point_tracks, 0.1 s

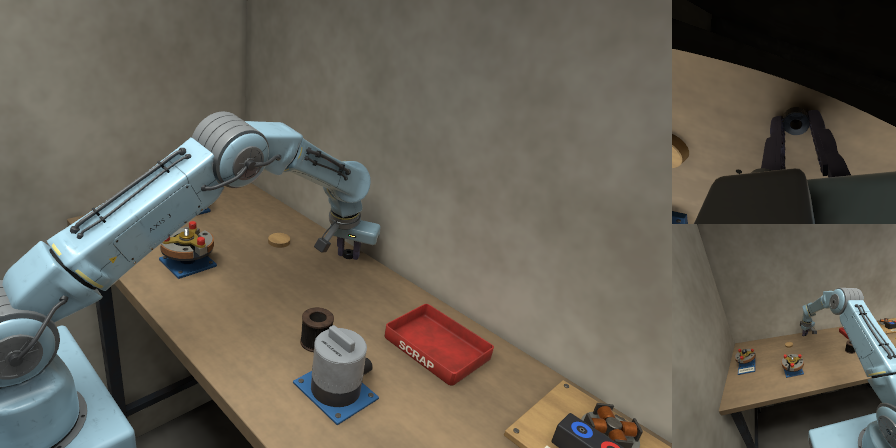R 18 61 1241, -2 77 63, 95 22 -24, 24. Camera 633, 9 -89 -46
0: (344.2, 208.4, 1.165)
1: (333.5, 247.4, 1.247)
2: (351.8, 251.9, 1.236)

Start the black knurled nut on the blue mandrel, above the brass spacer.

0: (344.4, 205.7, 1.162)
1: (338.8, 246.2, 1.241)
2: (347.0, 248.2, 1.236)
